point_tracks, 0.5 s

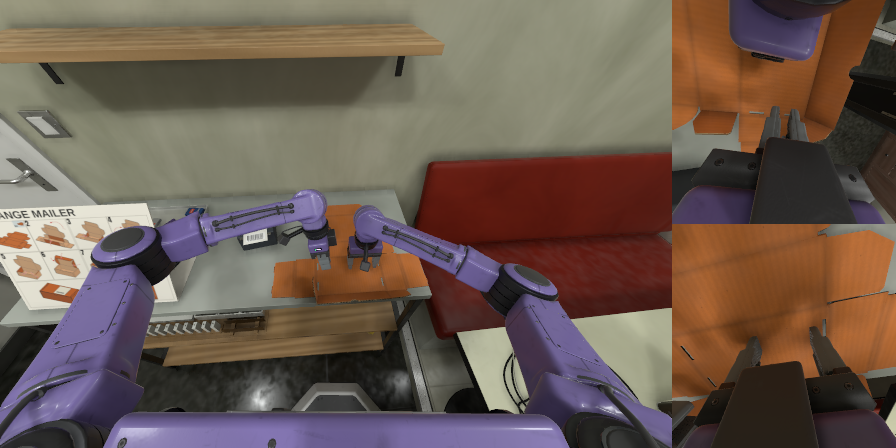R 86 130 742, 0 65 76, 100 -5 4, 70. L -31 115 667, 15 76 63, 6 63 -78, 14. Base. Camera 662, 0 -65 -76
0: (364.8, 240.9, 0.650)
1: (347.6, 263.0, 0.740)
2: (374.6, 261.5, 0.743)
10: (316.3, 232.0, 0.592)
11: (324.7, 266.2, 0.654)
12: (324.4, 257.4, 0.680)
base: (0.000, 0.000, 0.000)

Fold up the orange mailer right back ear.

0: (372.3, 235.3, 0.645)
1: (360.1, 257.9, 0.735)
2: (375.2, 257.1, 0.737)
10: (324.3, 238.3, 0.604)
11: (326.4, 273.0, 0.668)
12: (325.9, 252.3, 0.718)
